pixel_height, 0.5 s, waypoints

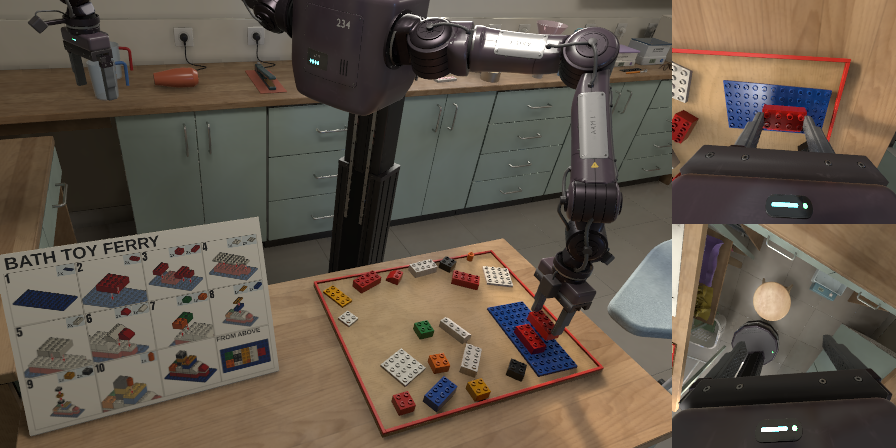R -510 417 1069, 0 100 0, -80 0 61, 110. L 498 698 708, 0 100 0, 30 0 -95, 57. Base. Camera 779, 5 57 82, 100 -8 0

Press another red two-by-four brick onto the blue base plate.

R094086362500500500500 L551319074500500500494 B500500500
